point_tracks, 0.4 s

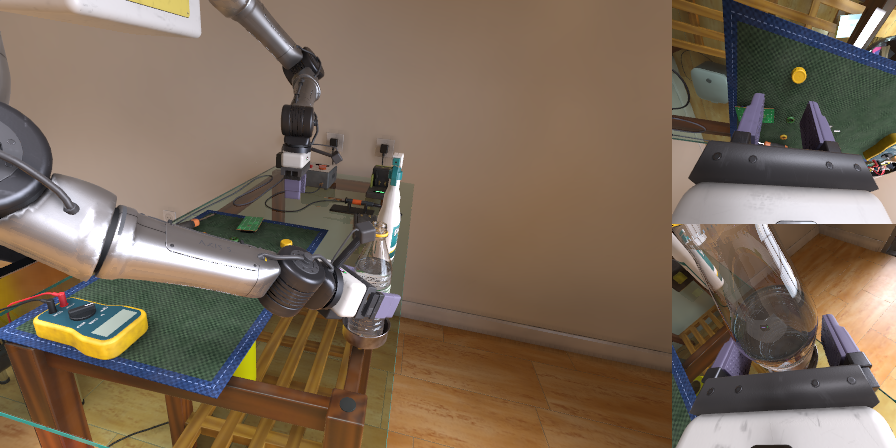R 59 114 592, 70 21 68, 60 35 -72, 84. L -105 -86 896, -8 92 38, -13 37 -92, 46. Base. Camera 421, 8 -92 -38
0: (317.8, 283.5, 0.510)
1: (350.1, 275.9, 0.630)
2: (391.3, 306.1, 0.555)
10: (296.0, 142.7, 0.850)
11: (291.0, 193.4, 0.866)
12: (297.2, 186.1, 0.927)
base: (0.000, 0.000, 0.000)

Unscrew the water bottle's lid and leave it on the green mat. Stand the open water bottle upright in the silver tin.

0: (309.0, 285.4, 0.500)
1: (343.5, 277.3, 0.620)
2: (384.6, 308.2, 0.545)
10: (296.1, 142.7, 0.850)
11: (291.0, 193.4, 0.866)
12: (297.2, 186.1, 0.927)
